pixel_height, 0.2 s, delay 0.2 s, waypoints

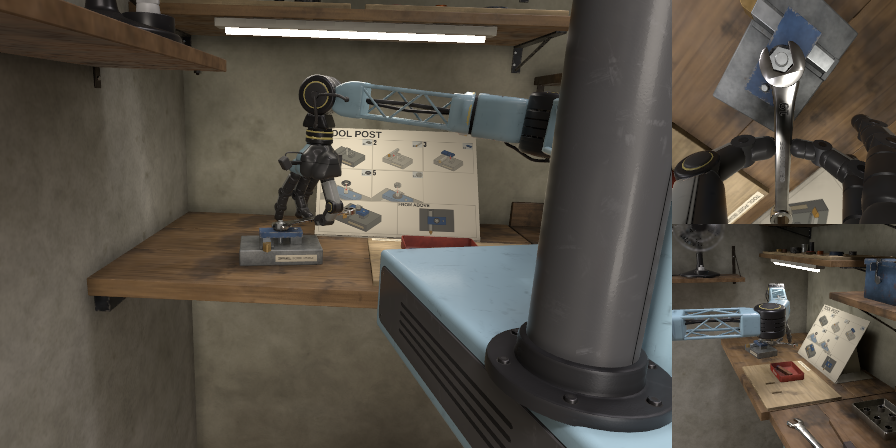R -41 258 1064, -4 100 3, -65 -5 76, 15, tips 0 -21 157, 30 95 176, 0 17 159, -30 95 176. Base. Camera 326, 1 24 97, 100 -4 0

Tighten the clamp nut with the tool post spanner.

R319223068499529500486t500506497i500500500m500490495r500500500 B500500500
